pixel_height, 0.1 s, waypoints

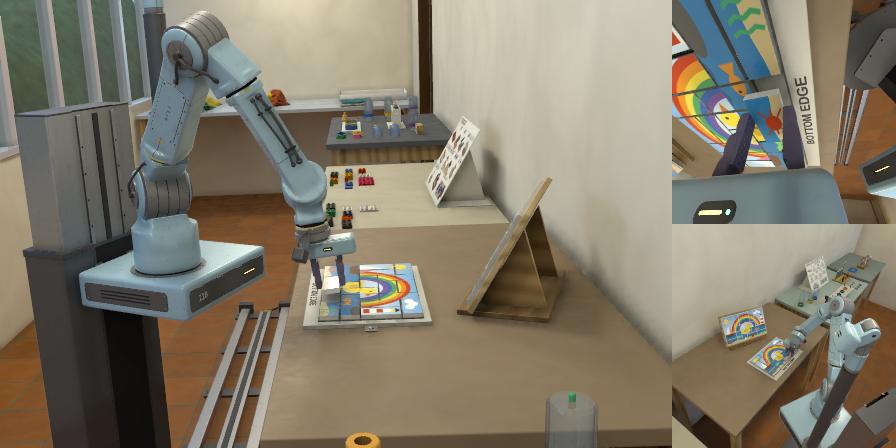R -49 481 1437, 12 99 0, -99 12 5, 34. Base. Camera 532, -1 25 97, 100 4 0

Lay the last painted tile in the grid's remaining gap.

R319284045499498500490 B500500500
